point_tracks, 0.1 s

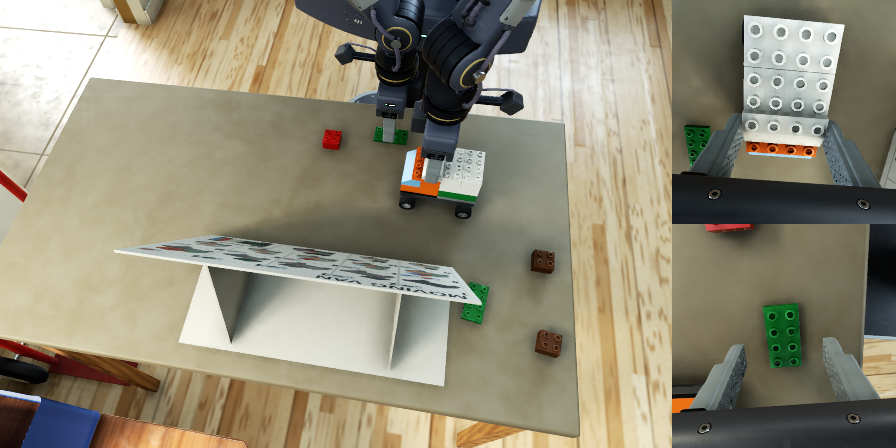R 104 -192 916, 5 47 88, 19 -87 45, 62. L 162 -108 806, 5 46 89, -22 87 -44, 62. Base. Camera 773, -5 -46 -88
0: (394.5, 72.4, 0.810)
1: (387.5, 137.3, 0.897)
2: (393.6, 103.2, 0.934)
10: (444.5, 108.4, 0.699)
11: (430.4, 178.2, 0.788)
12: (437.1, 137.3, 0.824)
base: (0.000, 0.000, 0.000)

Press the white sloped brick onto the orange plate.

0: (394.5, 72.8, 0.810)
1: (387.4, 137.6, 0.897)
2: (393.6, 103.5, 0.934)
10: (445.2, 109.6, 0.701)
11: (431.5, 176.5, 0.791)
12: (437.3, 141.0, 0.823)
